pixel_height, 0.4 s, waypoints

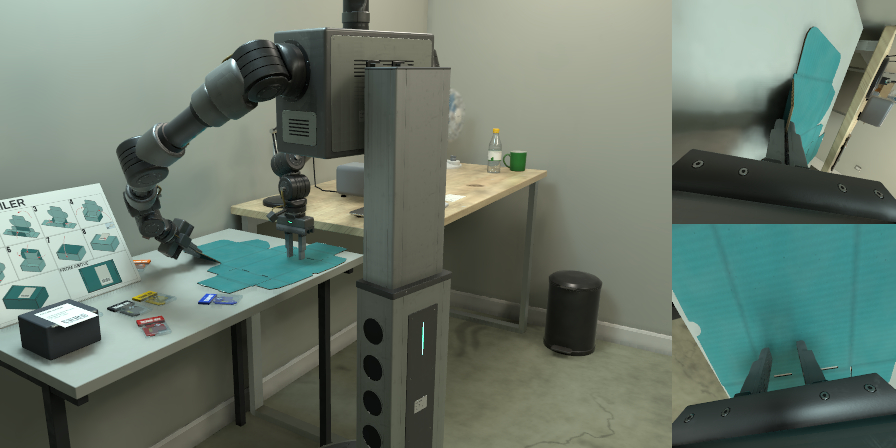R -125 539 1748, 0 100 1, -82 -1 58, 35. L -428 534 1754, 46 64 62, 40 -77 50, 2. Base. Camera 568, 0 25 97, 100 0 0

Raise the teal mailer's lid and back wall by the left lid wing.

R300261009500500499500 L196249043511501504498 B500500500
